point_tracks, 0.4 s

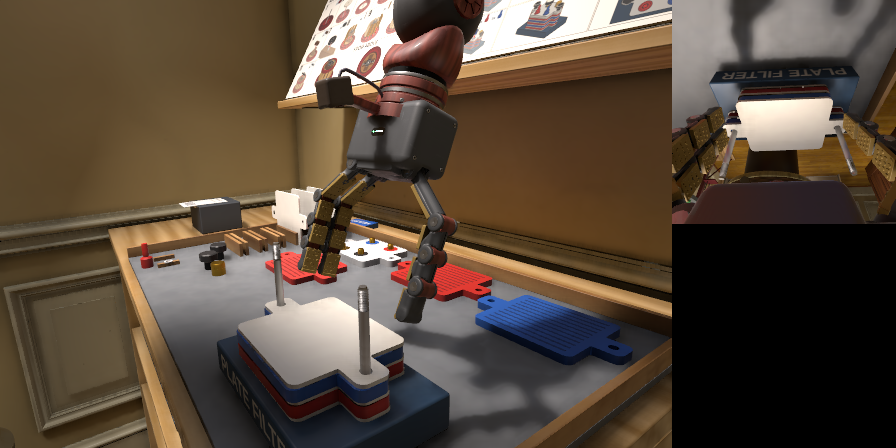R 17 66 384, -28 96 1, 54 17 -83, 132. Camera 252, -4 -97 -23
0: (388.9, 171.1, 0.382)
1: (313.4, 272.1, 0.447)
2: (408.2, 323.4, 0.321)

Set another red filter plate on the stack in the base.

0: (399.7, 158.4, 0.444)
1: (345.1, 250.7, 0.519)
2: (432.5, 285.3, 0.393)
